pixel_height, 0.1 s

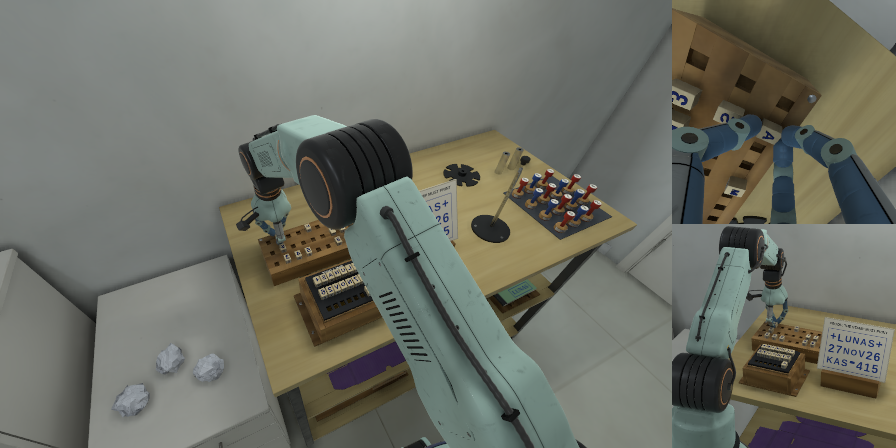R -160 631 568, -4 100 9, -42 -9 90, 14, tips 0 -31 147, 6 3 148, -7 3 147. Base. Camera 705, 0 73 69, 100 0 0

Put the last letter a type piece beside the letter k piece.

R274229081500500500495t500509497i487493491m513493492 B500500500
